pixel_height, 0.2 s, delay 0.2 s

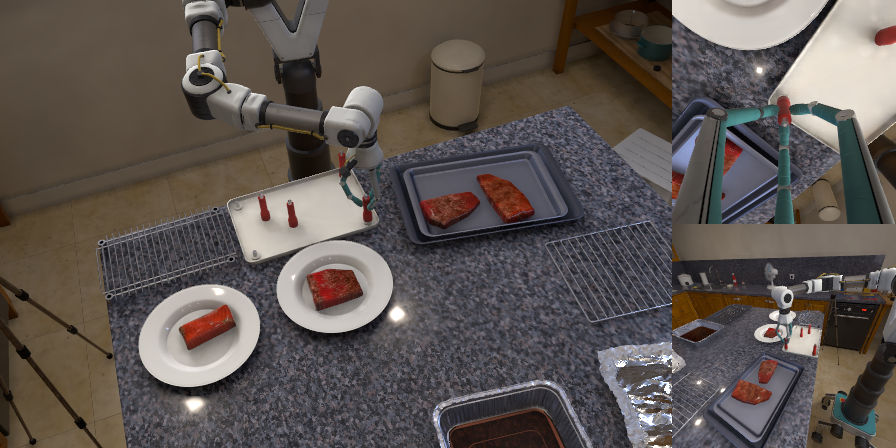R -8 1186 1179, 0 100 1, -43 -1 90, 14, tips 0 -14 198, 12 8 199, -10 6 198. Base. Camera 1258, -5 73 68, 100 7 0

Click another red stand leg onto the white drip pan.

R366205060500500500502t500521492i472480485m524487489 B500500500
